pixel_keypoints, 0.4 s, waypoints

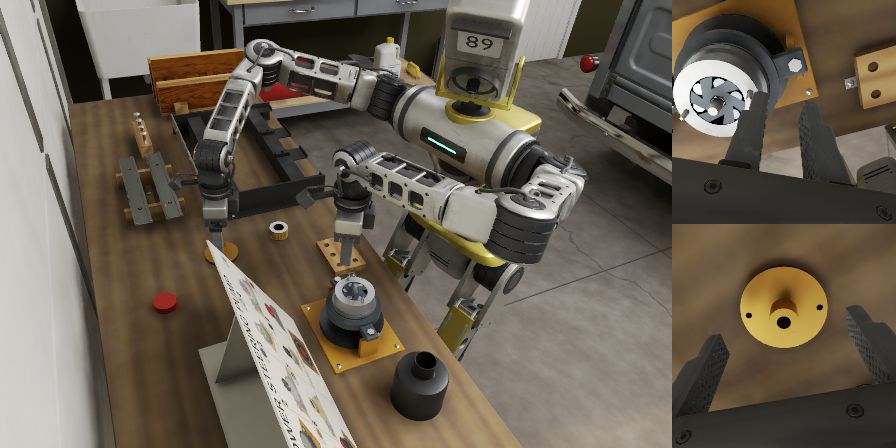R -259 28 1175, -6 78 62, -11 -63 77, 89. L 20 57 1011, -6 78 63, 11 -62 78, 24. Base. Camera 828, 6 -78 -63

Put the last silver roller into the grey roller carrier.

R380452500 L511442642507499630506519634 B500500500
